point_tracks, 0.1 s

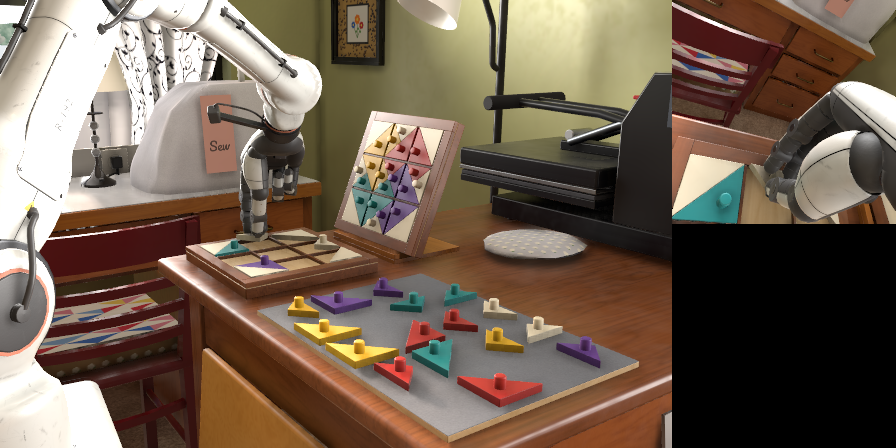R -144 0 1279, -7 97 22, -24 -23 94, 2, tips 21 52 176, 34 76 178, 8 76 177, -14 60 80, -31 60 72. Camera 371, 0 -97 -24
0: (258.3, 157.2, 1.253)
1: (255.8, 224.6, 1.269)
2: (254.2, 221.7, 1.290)
3: (0.021, 0.052, 0.176)
4: (0.034, 0.076, 0.178)
5: (0.008, 0.076, 0.177)
6: (-0.014, 0.060, 0.080)
7: (-0.031, 0.060, 0.072)

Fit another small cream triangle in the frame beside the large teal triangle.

0: (258.7, 159.3, 1.256)
1: (256.1, 226.4, 1.273)
2: (254.7, 223.8, 1.292)
3: (0.022, 0.062, 0.174)
4: (0.032, 0.069, 0.176)
5: (0.008, 0.072, 0.176)
6: (-0.014, 0.061, 0.080)
